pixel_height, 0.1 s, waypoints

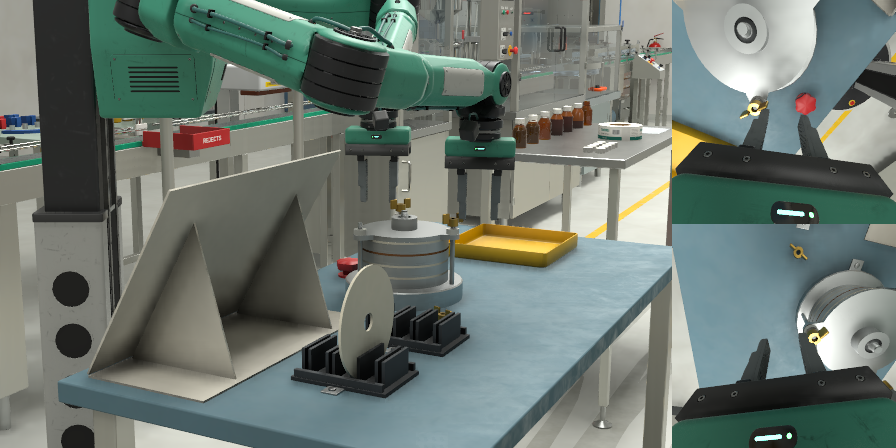R 231 322 1661, -1 100 0, -99 -1 16, 39. L 74 320 1813, 0 100 0, -98 0 17, 40. Base. Camera 477, 0 20 98, 100 0 0

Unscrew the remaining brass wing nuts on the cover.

R474208155500499499499 L379196156499499500499 B501501500
